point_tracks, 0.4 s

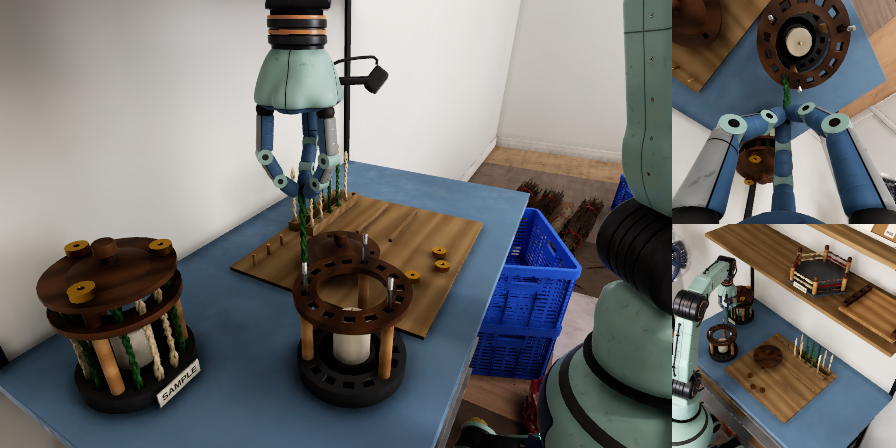R -40 -47 480, 0 90 45, -21 44 -88, 2, tips 0 -6 145, 10 4 147, -10 4 146. Base. Camera 1258, 0 -88 -47
0: (298.0, 76.2, 0.426)
1: (304.3, 180.0, 0.490)
2: (299.0, 186.6, 0.470)
3: (0.000, -0.006, 0.145)
4: (0.010, 0.004, 0.147)
5: (-0.010, 0.004, 0.146)
base: (0.000, 0.000, 0.000)

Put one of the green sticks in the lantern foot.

0: (300.8, 125.2, 0.454)
1: (306.1, 218.5, 0.515)
2: (301.7, 225.2, 0.497)
3: (0.000, -0.003, 0.144)
4: (0.001, 0.002, 0.143)
5: (-0.001, 0.002, 0.142)
